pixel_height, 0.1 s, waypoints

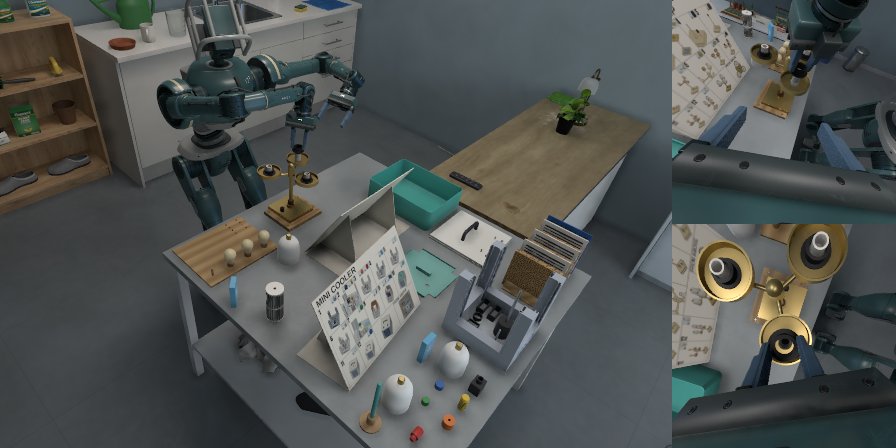R -76 928 1597, -7 97 -25, -98 -2 21, 35. L 48 883 1743, -44 57 -69, -84 0 53, 99. Base. Camera 1193, 5 63 77, 100 -8 0

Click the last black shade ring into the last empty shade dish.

R297147254501500499466 L330119309501500499500 B500500500
